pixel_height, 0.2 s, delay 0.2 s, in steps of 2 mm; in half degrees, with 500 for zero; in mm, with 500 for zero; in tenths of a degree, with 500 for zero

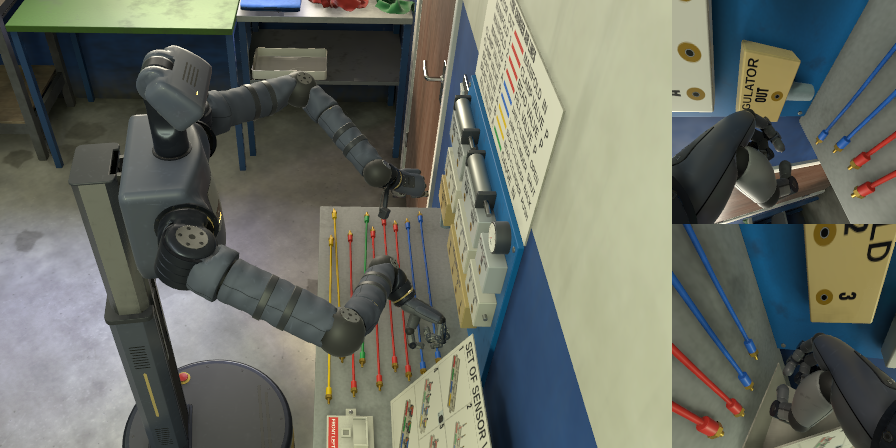R 237 1311 958, 2 74 -67, 100 0 3, 6, tips 18 31 104, 18 60 106, 6 44 73, -10 40 65, -21 39 58. L 225 1260 1461, -1 80 60, -100 -1 -1, 5, tips 18 -31 104, 18 -60 106, 6 -44 73, -10 -40 65, -21 -39 59. Base. Camera 2197, 1 68 73, 100 -1 0

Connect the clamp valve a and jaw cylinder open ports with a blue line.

R434352427501501500504t500498502i499505502m500500502r500500501l500500501 L416208430510502499504t500502502i499495502m500500502r500500501l500500501 B500500500
